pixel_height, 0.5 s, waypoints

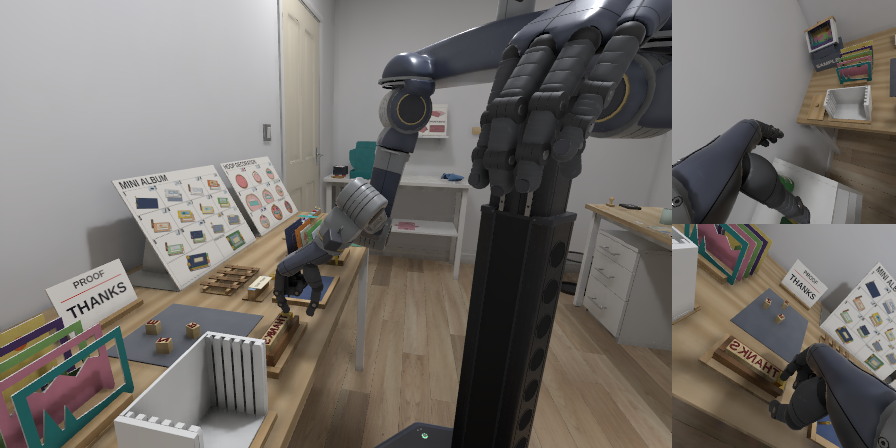R -67 324 585, 0 100 0, -98 0 22, 18, tips 16 23 124, 15 71 126, 6 43 74, -10 40 66, -22 39 59. L 152 25 263, 0 100 0, 84 0 55, 96, tips 15 12 123, 21 -106 124, 4 -106 125, -13 -107 122, -28 -104 102. Base. Camera 384, 0 26 97, 100 -2 0

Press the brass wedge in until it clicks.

R297314045500500500499t500500500i500500500m501500499r500500500l500500500 L534167359500500500500 B500500500
